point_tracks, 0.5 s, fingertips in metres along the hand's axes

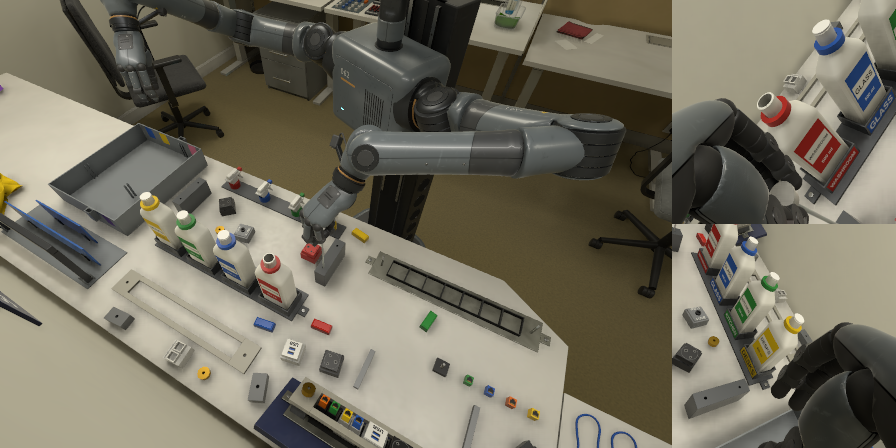R -488 -356 879, 1 60 80, 14 79 -60, 37, tips 16 20 124, 26 73 125, 6 74 125, -13 40 67. L -34 18 724, 0 61 79, 79 -49 37, 13, tips 17 -29 124, 24 -58 126, 6 -60 125, -13 -40 64. Base. Camera 794, 0 -61 -79
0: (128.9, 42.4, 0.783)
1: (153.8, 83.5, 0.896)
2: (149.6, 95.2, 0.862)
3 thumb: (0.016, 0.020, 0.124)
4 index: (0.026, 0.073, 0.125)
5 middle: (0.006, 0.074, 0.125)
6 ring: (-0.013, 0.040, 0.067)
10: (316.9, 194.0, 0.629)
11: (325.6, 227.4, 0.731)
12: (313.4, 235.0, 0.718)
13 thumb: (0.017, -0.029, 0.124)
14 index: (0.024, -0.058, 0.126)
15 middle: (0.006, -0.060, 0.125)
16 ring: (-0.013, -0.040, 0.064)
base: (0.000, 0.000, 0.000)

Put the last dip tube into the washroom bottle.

0: (129.0, 42.3, 0.783)
1: (153.8, 83.3, 0.896)
2: (149.6, 95.2, 0.862)
3 thumb: (0.016, 0.019, 0.124)
10: (302.6, 152.3, 0.536)
11: (311.9, 199.4, 0.634)
12: (303.3, 204.2, 0.626)
13 thumb: (0.017, -0.036, 0.122)
14 index: (0.024, -0.052, 0.123)
15 middle: (0.006, -0.057, 0.124)
16 ring: (-0.013, -0.041, 0.059)
